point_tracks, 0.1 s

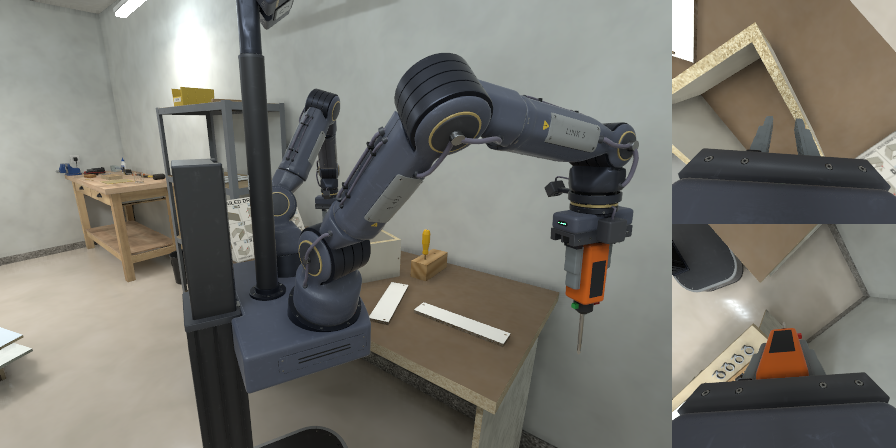R 431 94 585, 9 96 25, 97 -14 17, 42. L -23 7 1381, 2 96 28, -98 -4 19, 31. Base. Camera 597, -1 -96 -27
0: (591.7, 209.5, 0.555)
1: (569.5, 280.3, 0.580)
2: (599.9, 274.3, 0.590)
10: (328.7, 195.6, 1.347)
11: (323.3, 224.4, 1.385)
12: (335.5, 224.9, 1.376)
base: (0.000, 0.000, 0.000)

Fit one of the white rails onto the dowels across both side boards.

0: (591.9, 209.2, 0.555)
1: (572.1, 279.4, 0.581)
2: (597.6, 274.4, 0.590)
10: (340.8, 198.4, 1.305)
11: (331.6, 227.1, 1.356)
12: (350.8, 229.5, 1.321)
